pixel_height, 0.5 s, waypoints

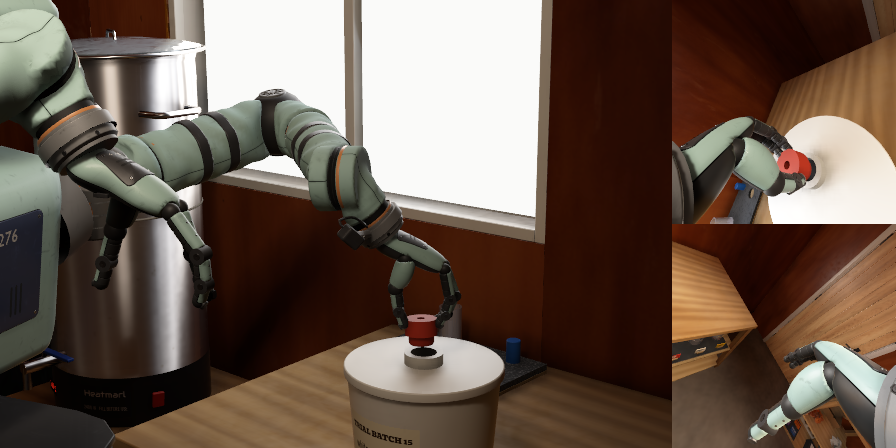R -154 253 834, 0 100 0, 92 0 -40, 81, tips 13 -10 103, 18 89 104, 3 90 105. L 100 423 1233, 0 100 0, -99 0 -12, 30, tips 13 -16 104, 18 -58 105, 3 -59 105. Base. Camera 638, 0 24 97, 100 2 0

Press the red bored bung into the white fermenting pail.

R151283385500500500500 L422318215500500500485t500483497i499509497m500506498 B500500500
